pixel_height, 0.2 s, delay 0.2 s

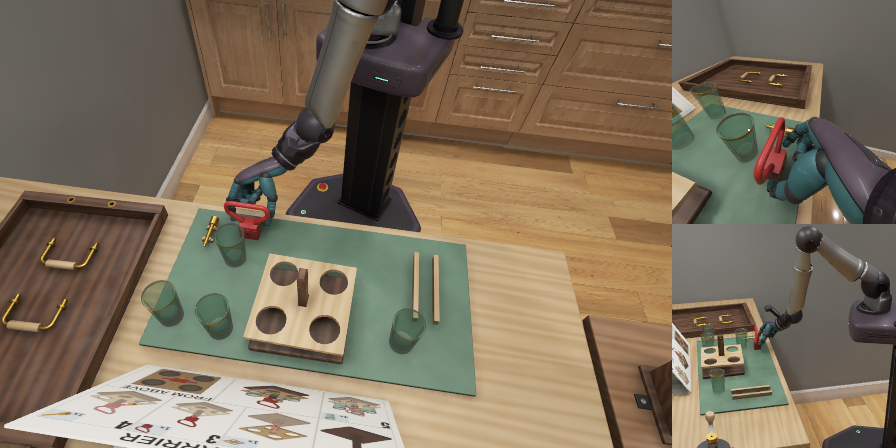R -149 685 538, -9 81 -58, -99 -1 15, 36, tips 15 12 124, 15 82 125, 7 43 74, -10 40 66, -21 39 59. Camera 734, 4 79 61, 100 -5 0

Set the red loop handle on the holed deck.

R249221039500500500488t500508500i500491500m500500500r500500500l500500500
